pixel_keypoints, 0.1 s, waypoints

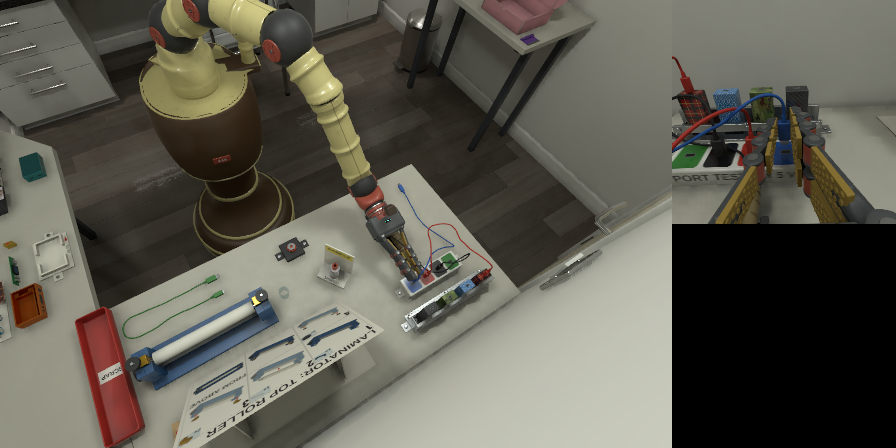R 209 127 914, 48 86 -19, -86 42 -28, 15. Base. Camera 1757, 4 -47 -88

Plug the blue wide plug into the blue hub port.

R552514507579567506572573509 B500500500
